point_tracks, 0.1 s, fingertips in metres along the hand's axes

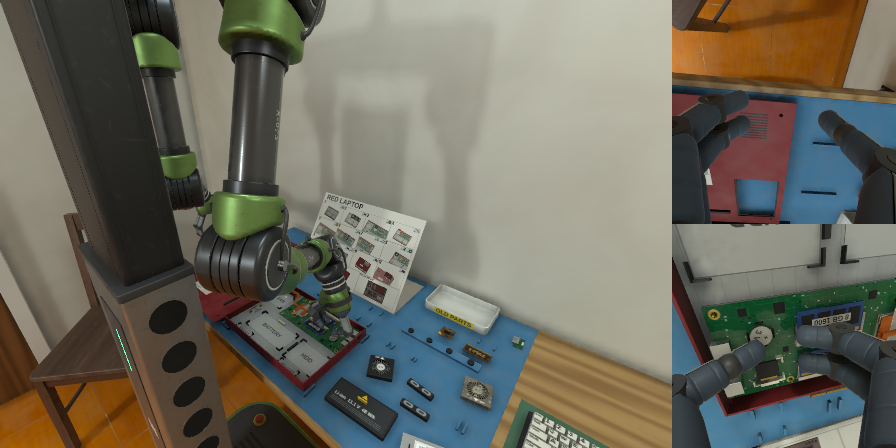R -20 284 850, -16 82 54, -72 -47 50, 23, tips 0 -23 133, 12 17 131, -12 17 130. L -487 34 1247, 0 91 41, 67 -31 68, 57, tips 0 38 146, 12 -37 147, -12 -36 147. Base. Camera 652, 0 -91 -41
0: (334.9, 297.1, 0.785)
1: (333.4, 333.1, 0.839)
2: (322.1, 322.9, 0.860)
3 thumb: (0.000, -0.023, 0.133)
4 index: (0.012, 0.017, 0.131)
5 middle: (-0.012, 0.017, 0.130)
10: (207.0, 203.3, 1.197)
11: (221.1, 228.4, 1.273)
12: (202.9, 234.9, 1.221)
13 thumb: (0.000, 0.038, 0.146)
14 index: (0.012, -0.037, 0.147)
15 middle: (-0.012, -0.036, 0.147)
base: (0.000, 0.000, 0.000)

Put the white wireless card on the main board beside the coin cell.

0: (334.9, 297.0, 0.785)
1: (332.9, 332.6, 0.840)
2: (322.6, 323.3, 0.860)
3 thumb: (0.000, -0.018, 0.130)
5 middle: (-0.012, 0.018, 0.130)
10: (207.0, 203.3, 1.197)
11: (221.1, 228.5, 1.273)
12: (202.9, 234.9, 1.221)
14 index: (0.012, -0.037, 0.146)
